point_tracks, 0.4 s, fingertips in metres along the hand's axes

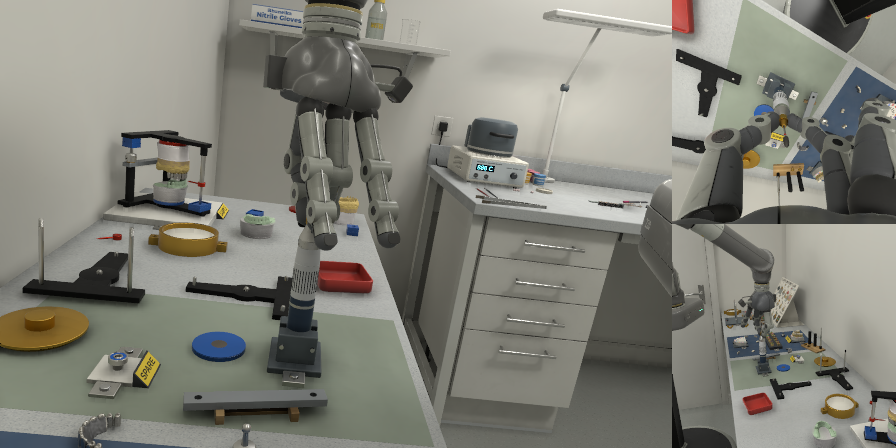R -24 -15 583, -11 98 19, 42 21 -88, 6, tips 0 -17 175, 30 108 170, 0 12 178, -30 103 174. Camera 1181, 13 -96 -26
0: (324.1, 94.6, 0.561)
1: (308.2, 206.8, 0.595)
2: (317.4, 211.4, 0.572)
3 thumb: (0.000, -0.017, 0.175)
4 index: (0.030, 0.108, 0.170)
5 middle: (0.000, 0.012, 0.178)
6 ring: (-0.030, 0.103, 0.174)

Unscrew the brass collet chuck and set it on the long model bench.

0: (321.0, 93.5, 0.557)
1: (306.8, 206.9, 0.589)
2: (322.9, 209.7, 0.580)
3 thumb: (0.000, 0.012, 0.160)
5 middle: (0.000, -0.029, 0.152)
6 ring: (-0.030, 0.108, 0.169)
